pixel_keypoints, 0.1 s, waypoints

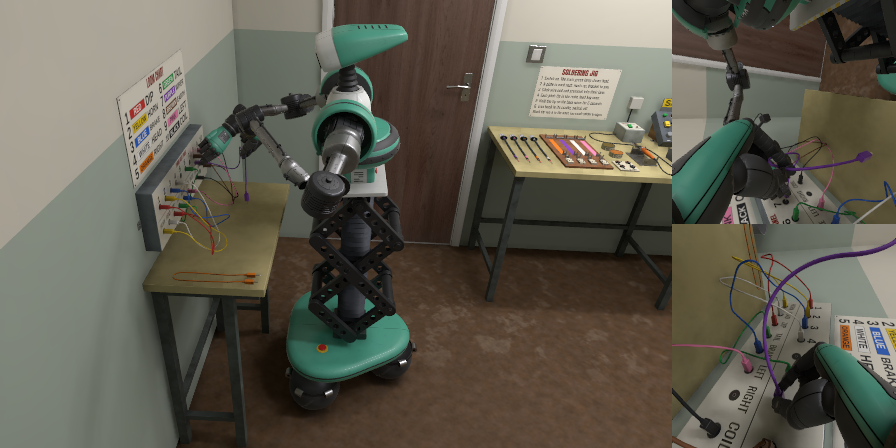R -469 -220 1774, -77 54 34, -3 51 -86, 0, tips 15 38 124, 16 58 125, 7 44 63, -10 42 56, -22 41 51. L -293 -218 1600, -58 55 61, -46 39 -79, 0, tips 10 -48 122, 20 -46 124, 7 -45 63, -10 -43 56, -22 -42 51. Base. Camera 1768, 4 -85 -52

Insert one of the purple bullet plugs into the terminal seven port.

R389375500366404500365407500t503526488i505475488m500500500r500500500l501499501 L426359499405397500409394500t507489495i500512494m500501501r500500500l500500500 B500500500
